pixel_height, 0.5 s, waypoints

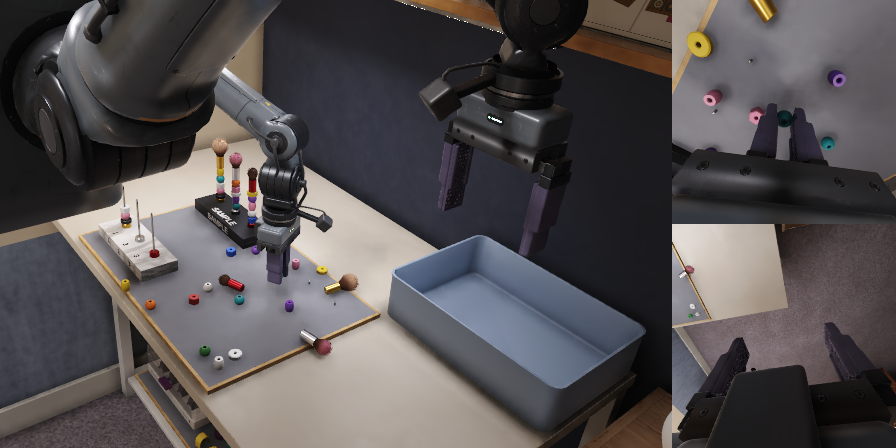R 177 306 573, 0 100 0, 63 0 -78, 94. L -60 742 1095, 0 100 0, -36 0 -93, 19. Base. Camera 792, 4 49 87, 100 -7 0

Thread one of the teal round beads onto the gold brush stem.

R489217485 L231239090500499500497 B500500500
